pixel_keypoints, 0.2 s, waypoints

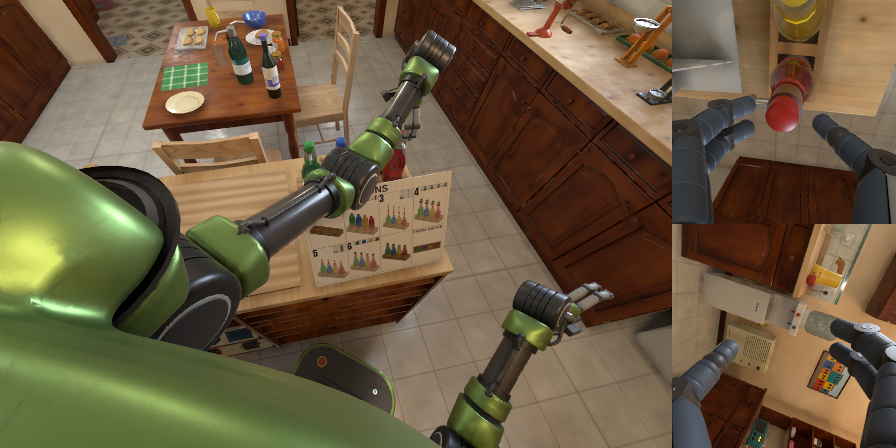R 606 198 625, 94 -8 33, 12 -82 -55, 80, tips 0 -49 145, 12 47 146, -12 48 146. L 207 -288 795, 1 63 78, -15 -77 62, 50, tips 0 34 146, 12 -33 147, -12 -33 146. Base. Camera 786, 0 -53 -85

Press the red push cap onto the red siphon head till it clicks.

R716636500734641503764599496t500499500i500500500m500501500 L575270432562327446571348435t500500499i500500500m500500500 B500500500
